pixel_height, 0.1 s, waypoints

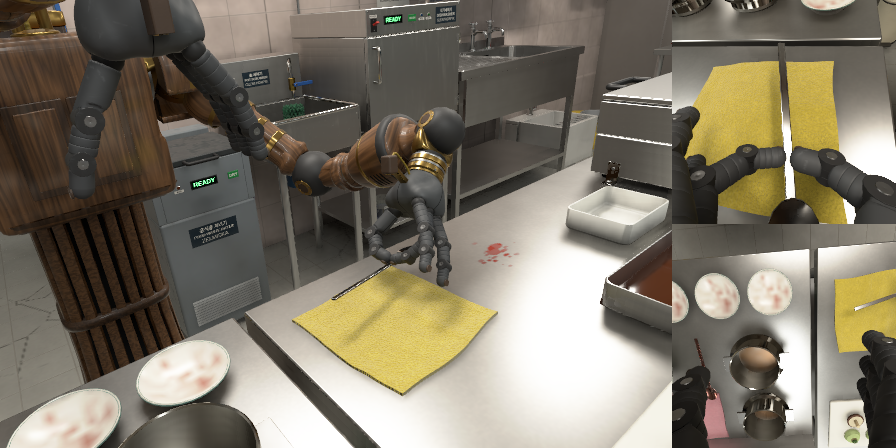R -154 107 394, 0 100 0, 80 0 59, 126, tips 0 -75 145, 23 74 147, 0 74 147, -23 74 147. L 53 340 584, -43 64 -64, -69 22 69, 2, tips 0 14 130, 23 -78 145, 0 -6 131, -23 -78 145. Camera 389, -3 42 91, 100 8 0

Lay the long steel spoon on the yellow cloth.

R172156282 L378274035500505499498t500494496i500499499m500505497r500498499
